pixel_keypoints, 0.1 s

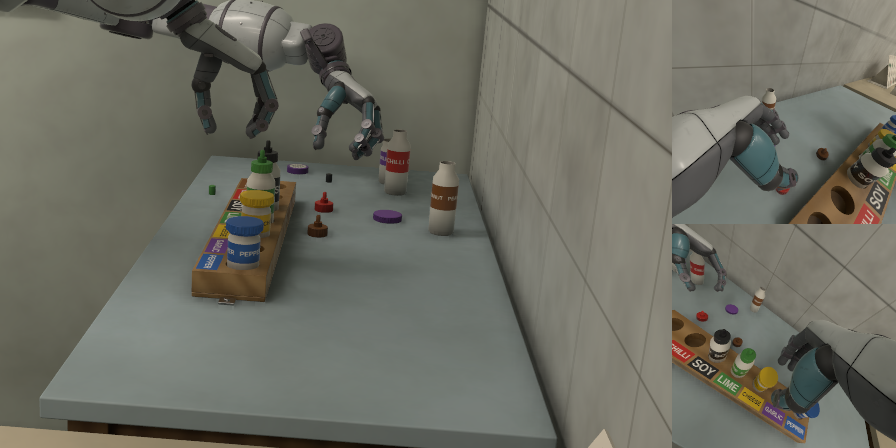R -167 -161 1624, -6 96 29, 100 4 7, 46, tips 21 24 153, 34 91 155, 9 91 155. L 5 -155 1961, -33 88 -35, -90 -19 38, 57, tips 21 -19 153, 34 -97 154, 9 -97 154. Base. Camera 554, 7 -95 -29

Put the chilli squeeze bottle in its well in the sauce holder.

R390239482368352480407353485t500500500i500500500m500500500 L532285506500364513534372516t500500500i500500500m500500500 B500500500
